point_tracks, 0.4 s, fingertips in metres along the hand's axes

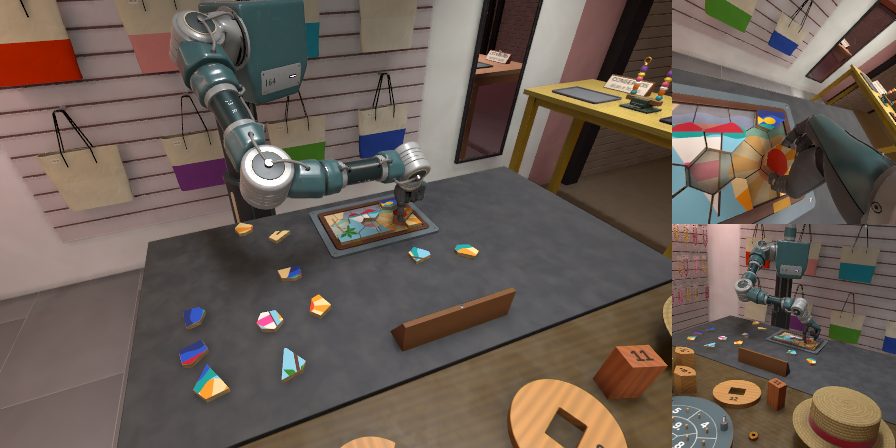R 184 -37 956, 2 82 58, 28 -56 78, 27, tips 15 17 124, 15 75 125, 7 45 64, -11 42 58, -22 42 52. Base. Camera 562, -3 -82 -58
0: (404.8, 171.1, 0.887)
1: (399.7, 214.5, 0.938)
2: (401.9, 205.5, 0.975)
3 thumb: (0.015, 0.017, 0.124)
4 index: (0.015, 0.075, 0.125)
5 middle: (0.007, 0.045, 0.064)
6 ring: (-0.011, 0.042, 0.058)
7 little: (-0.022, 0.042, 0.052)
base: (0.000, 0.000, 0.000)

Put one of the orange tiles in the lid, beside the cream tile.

0: (404.6, 175.2, 0.894)
1: (399.9, 216.6, 0.951)
2: (401.4, 210.4, 0.976)
3 thumb: (0.016, 0.025, 0.123)
4 index: (0.016, 0.067, 0.124)
7 little: (-0.021, 0.041, 0.053)
